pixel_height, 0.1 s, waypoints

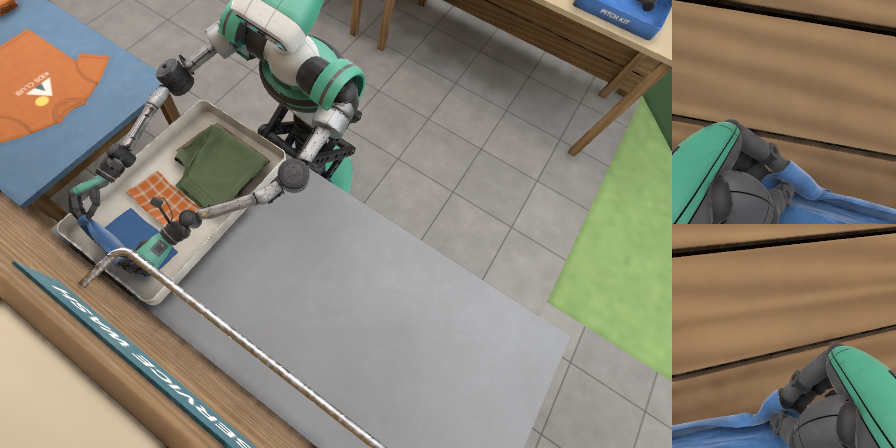R -697 1102 487, 1 54 -84, -87 -41 -26, 0, tips 15 45 122, 20 54 126, 5 51 124, -12 48 122, -28 50 109. L -551 1099 357, -84 53 -13, 11 40 91, 0, tips 16 -52 119, 23 -57 126, 3 -52 124, -13 -49 122, -28 -51 110. Base. Camera 1234, 5 91 41, 100 -6 0

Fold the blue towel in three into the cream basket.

R084219132501501501501t505530482i499479489m500493496r500500500l500500500 L124261134500499499500t504476485i497523489m501508496l500500500 B500500500
